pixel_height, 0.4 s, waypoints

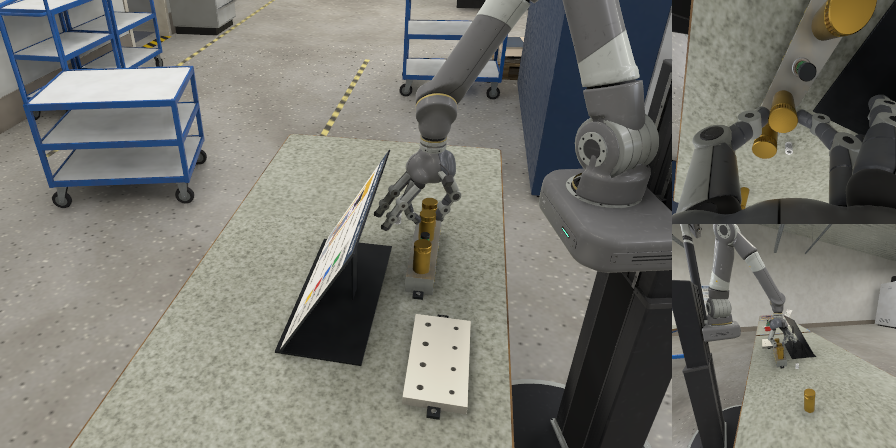R 208 737 1201, 0 100 0, -98 0 -21, 33, tips 0 -30 176, 30 113 166, 0 26 178, -30 114 166. Base. Camera 854, -1 54 84, 100 2 0

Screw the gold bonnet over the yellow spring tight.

R427213118500596500485t500514496i500487508m500480493r500486509 B500500500
